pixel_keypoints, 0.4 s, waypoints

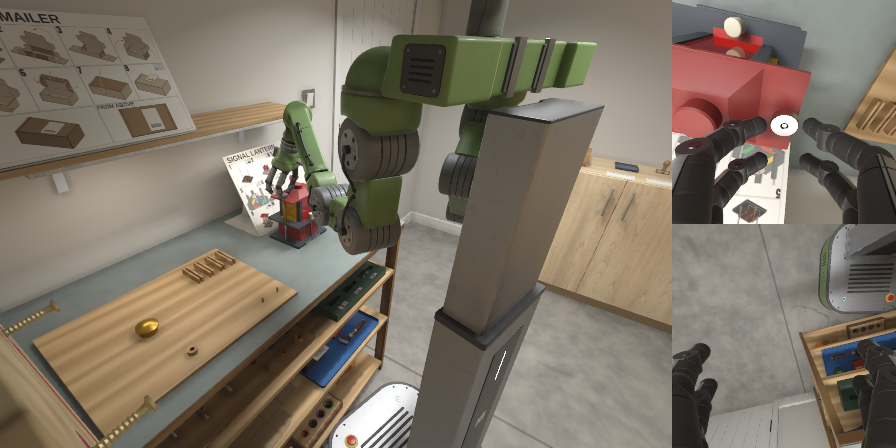R 509 -30 1232, -3 88 47, -76 29 -58, 126, tips 18 -74 147, 18 74 147, -18 74 147, -18 -74 147. L -183 -110 1119, -29 78 56, -42 42 -80, 31, tips 18 24 147, 18 -23 146, -18 -23 146, -18 23 146. Base. Camera 635, 3 -88 -48

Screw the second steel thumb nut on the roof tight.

R648439500650478500629495500i500500500m500500500 L452398515446456487439446493t500500500i500500500m500500500r500500500 B500500500
